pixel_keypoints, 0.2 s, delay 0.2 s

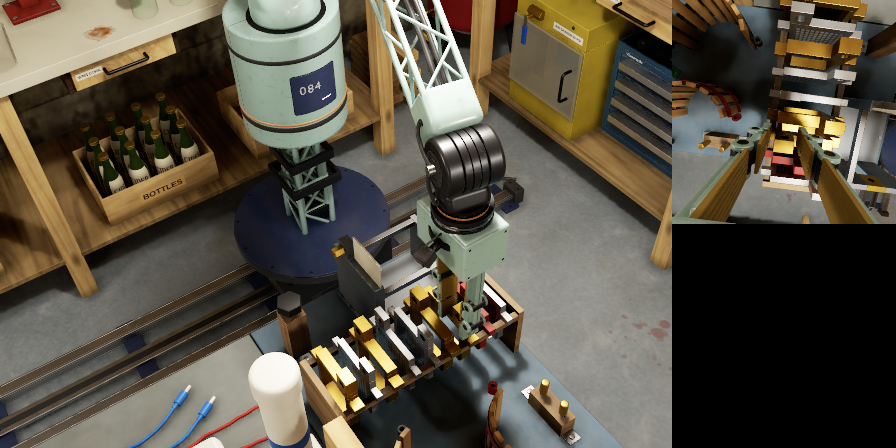R 201 148 1301, 9 69 72, -51 -59 63, 44. Base. Camera 1227, -8 -69 -72

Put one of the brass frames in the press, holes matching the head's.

R622562500627644506614622493 B500500500
